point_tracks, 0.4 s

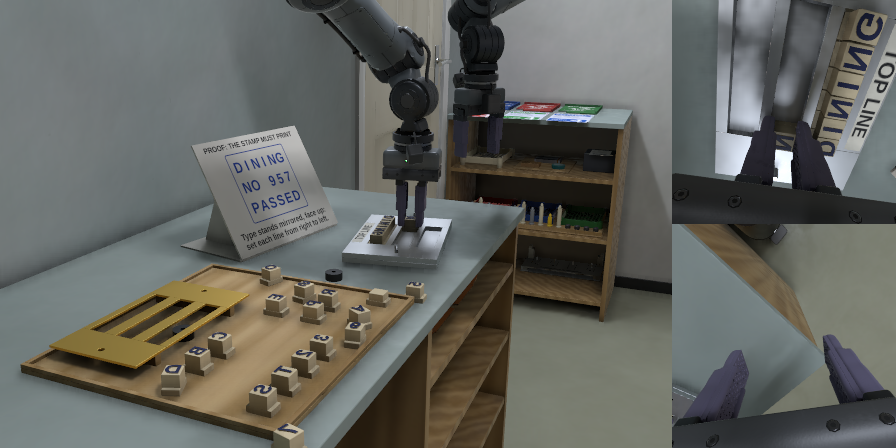R 288 -153 1488, 1 96 28, 87 -14 46, 74. L 131 -10 1277, 0 96 28, -97 -7 24, 20. Base. Camera 382, -1 -96 -28
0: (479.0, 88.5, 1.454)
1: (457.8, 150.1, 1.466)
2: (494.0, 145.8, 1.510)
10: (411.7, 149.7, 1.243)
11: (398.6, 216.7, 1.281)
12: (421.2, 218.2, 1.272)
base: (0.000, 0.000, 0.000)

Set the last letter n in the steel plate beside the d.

0: (479.1, 88.5, 1.454)
1: (457.9, 150.2, 1.466)
2: (494.0, 145.9, 1.510)
10: (411.5, 149.8, 1.242)
11: (394.0, 216.5, 1.283)
12: (425.1, 218.6, 1.270)
